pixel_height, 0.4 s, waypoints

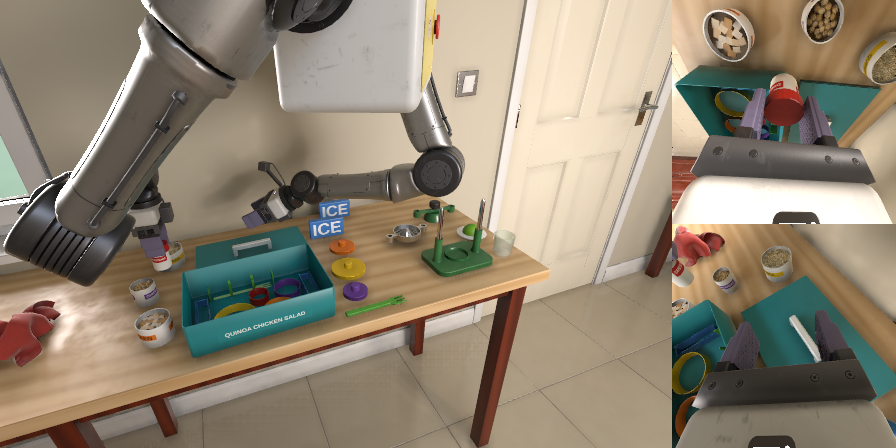R -242 416 872, -90 43 8, 8 -1 100, 70. L -418 394 688, -2 100 0, -26 0 97, 43. Base. Camera 568, -2 46 89, 100 5 0

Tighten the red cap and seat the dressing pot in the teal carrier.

R224229160500489533500 L169231194500481501493 B500500500
